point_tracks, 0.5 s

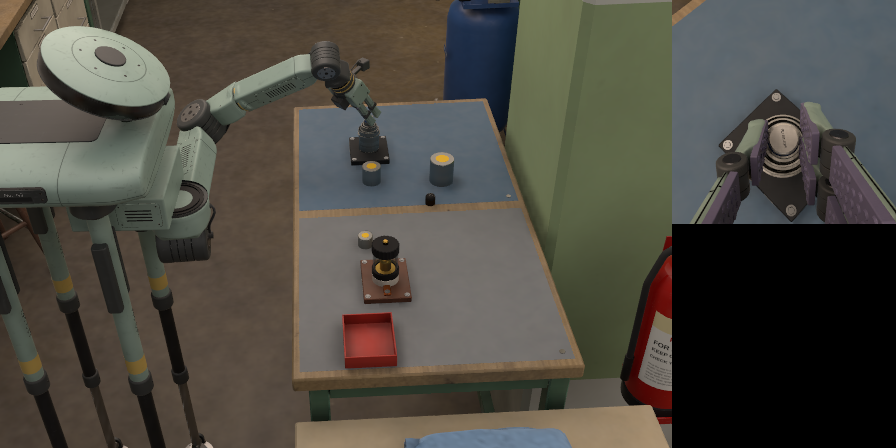R 81 -282 2135, 43 38 82, 71 42 -56, 23. Base. Camera 1196, -3 -79 -61
0: (347.1, 88.1, 2.036)
1: (360.6, 109.4, 2.147)
2: (372.9, 115.1, 2.123)
base: (0.000, 0.000, 0.000)

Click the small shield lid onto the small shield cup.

0: (347.0, 82.9, 2.026)
1: (356.1, 102.6, 2.145)
2: (377.5, 112.4, 2.103)
